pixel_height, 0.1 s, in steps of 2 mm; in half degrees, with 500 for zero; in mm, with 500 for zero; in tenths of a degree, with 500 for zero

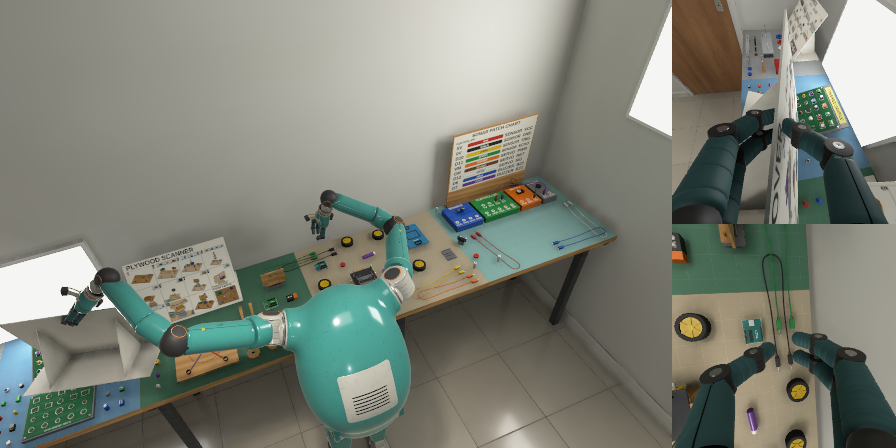R -197 1313 1440, -32 94 11, -30 -21 93, 18, tips 0 -18 145, 12 17 146, -12 17 147. L -971 1088 865, -78 62 -11, -16 -2 99, 0, tips 0 5 144, 12 -11 145, -12 -7 146. Base. Camera 2305, -6 66 75, 100 8 0

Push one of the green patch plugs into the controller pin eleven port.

R311234482494500483499t500500500i500500500m500500500 L068316609t500475484i500522488m500528482 B500500500
